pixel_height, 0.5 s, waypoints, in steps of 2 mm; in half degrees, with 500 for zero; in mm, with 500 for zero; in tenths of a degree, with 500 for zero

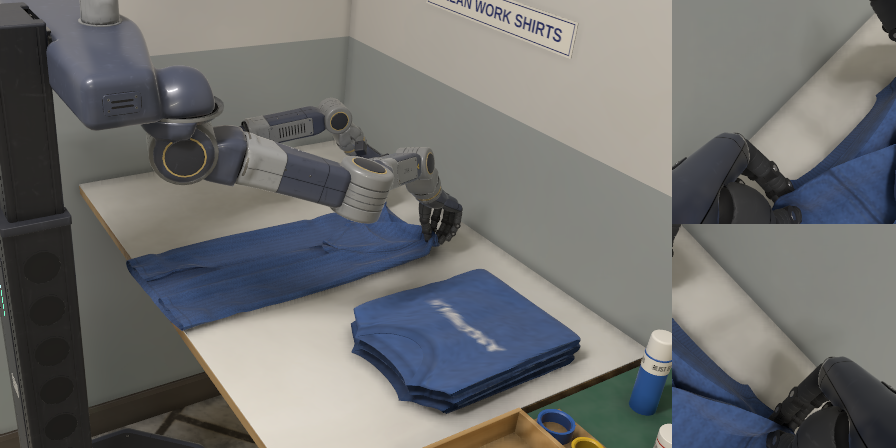R 269 853 1559, 0 100 -1, 71 1 70, 0, tips 15 37 124, 21 52 126, 5 51 127, -12 47 122, -28 49 109. L 150 852 1731, 0 100 0, -94 0 -35, 0, tips 16 -38 124, 20 -52 126, 7 -52 126, -13 -47 122, -28 -49 109. Base. Camera 1692, 3 47 88, 100 -7 0

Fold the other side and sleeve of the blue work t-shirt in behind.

R430219439503500497500t505538479i498476488m500487492r500500499l500500500 L372182439502500496500t504463480i499523489m498512493r500500500l500499500 B500500500
